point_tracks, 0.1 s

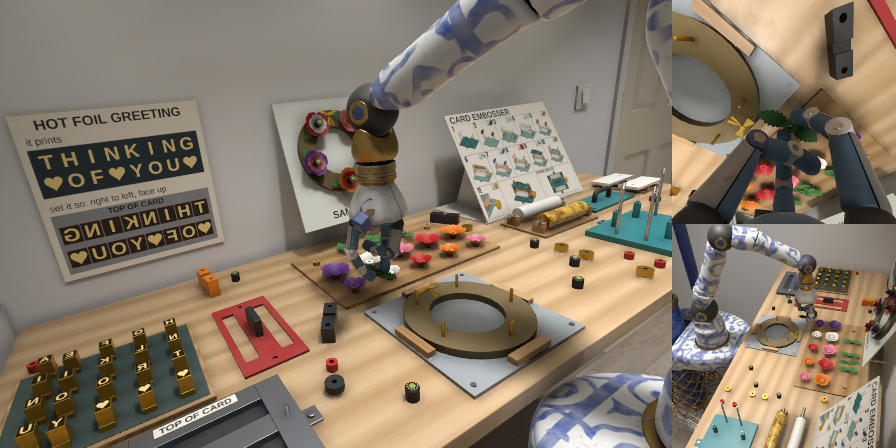R 74 76 614, 9 94 33, -65 -20 73, 27, tips 0 29 102, 15 9 147, -15 8 147. Base. Camera 344, -9 -94 -32
0: (376.5, 198.7, 0.574)
1: (391.4, 273.7, 0.597)
2: (370.3, 265.5, 0.631)
3: (0.000, 0.029, 0.102)
4: (0.015, 0.009, 0.147)
5: (-0.015, 0.008, 0.147)
base: (0.000, 0.000, 0.000)

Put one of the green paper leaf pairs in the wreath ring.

0: (402.1, 202.2, 0.531)
1: (414.3, 281.2, 0.559)
2: (397.0, 275.5, 0.581)
4: (0.011, 0.008, 0.145)
5: (-0.011, 0.008, 0.145)
